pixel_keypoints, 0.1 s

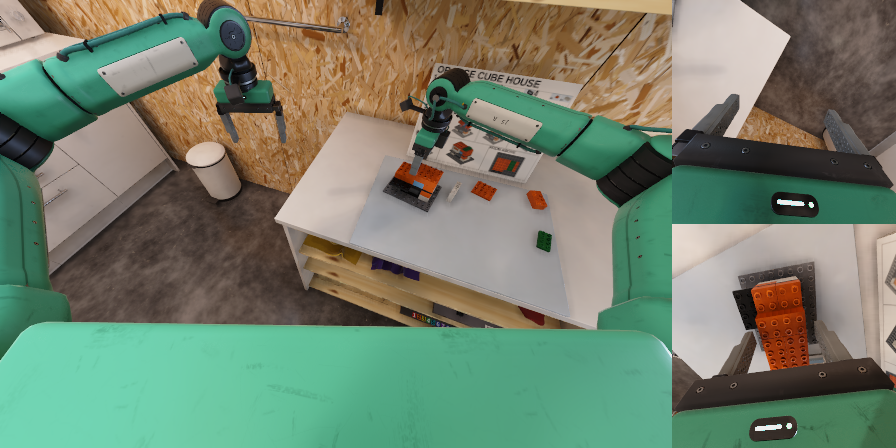R 252 -185 677, 0 56 83, 55 -69 46, 76. L -192 -217 558, 0 57 82, -100 -1 1, 110. Base. Camera 572, 0 -57 -82

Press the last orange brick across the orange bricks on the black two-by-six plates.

R615350480593420481602392484 L406291500 B500500500
